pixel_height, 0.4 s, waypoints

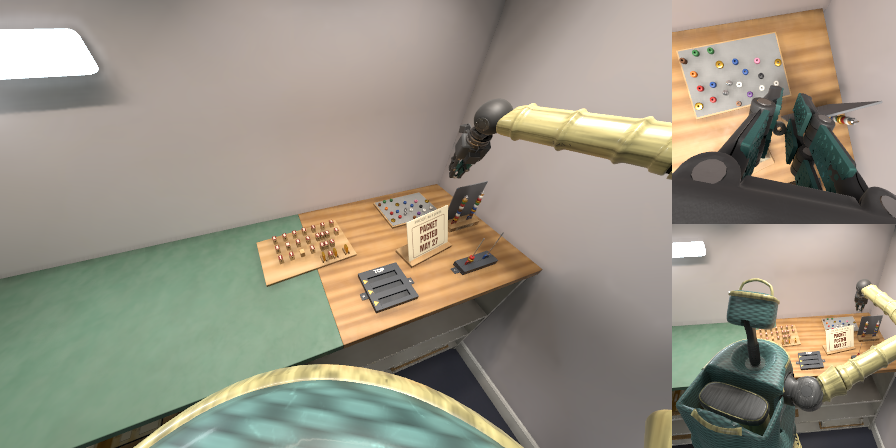R 435 408 727, 7 91 41, 99 0 -16, 15. Base. Camera 670, 0 68 73, 100 0 0

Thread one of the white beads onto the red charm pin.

R481193258498493501497 B500500500
